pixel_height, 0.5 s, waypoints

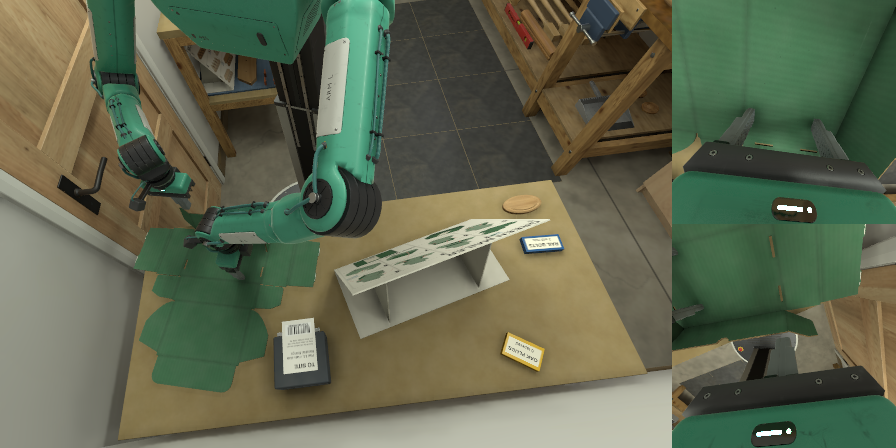R -462 767 473, 0 100 -1, -99 0 12, 0. L -309 861 341, 0 100 0, 12 0 99, 83. Base. Camera 876, -5 89 46, 100 6 0

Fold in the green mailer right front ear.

R193210025500500500501 L244260007501500500501 B500500500
